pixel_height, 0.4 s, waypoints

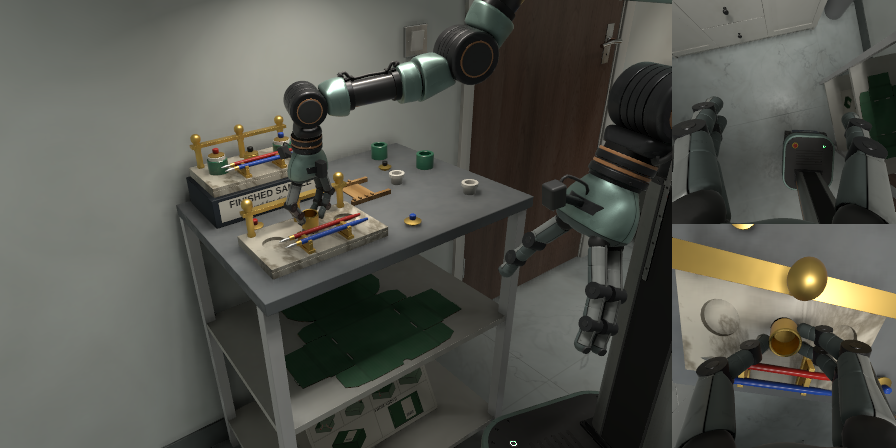R -83 471 953, -6 99 11, 68 -4 73, 27, tips 0 -23 145, 12 22 146, -12 22 147. L 218 362 482, -40 91 -12, -30 0 96, 126, tips 0 75 145, 12 -74 147, -12 -74 147. Base. Camera 534, -3 46 89, 100 6 0

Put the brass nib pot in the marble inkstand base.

R309216055499500499485t500513496i500490497m500490497 L546298171 B500500500
